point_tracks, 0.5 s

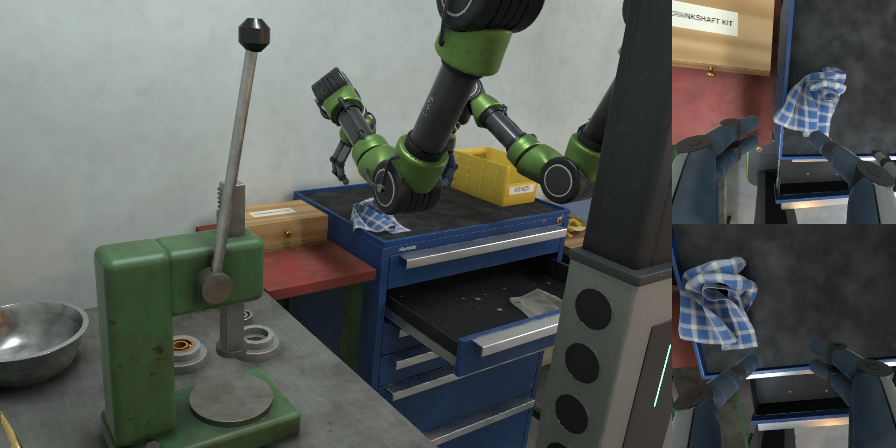R 244 -108 1604, -13 89 44, 86 -12 50, 54, tips 0 -36 145, 12 35 146, -12 35 146. L 48 -123 1522, -3 85 53, 85 -25 45, 55, tips 0 37 145, 12 -35 147, -12 -36 146. Base. Camera 1489, 6 -94 -33
0: (439.3, 136.5, 1.552)
1: (418.6, 182.3, 1.585)
2: (441.1, 179.6, 1.623)
3: (0.000, -0.036, 0.145)
4: (0.012, 0.035, 0.146)
5: (-0.012, 0.035, 0.146)
10: (357.2, 126.5, 1.459)
11: (367.7, 169.1, 1.539)
12: (341.8, 175.7, 1.505)
13: (0.000, 0.037, 0.145)
14: (0.012, -0.035, 0.147)
15: (-0.012, -0.036, 0.146)
base: (0.000, 0.000, 0.000)

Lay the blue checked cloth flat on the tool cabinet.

0: (430.6, 140.8, 1.553)
1: (411.9, 185.5, 1.596)
2: (433.0, 185.8, 1.611)
3: (0.000, -0.028, 0.145)
4: (0.012, 0.028, 0.146)
5: (-0.012, 0.028, 0.146)
10: (357.2, 126.5, 1.459)
11: (367.8, 169.0, 1.539)
12: (341.8, 175.7, 1.505)
14: (0.012, -0.036, 0.147)
15: (-0.012, -0.035, 0.146)
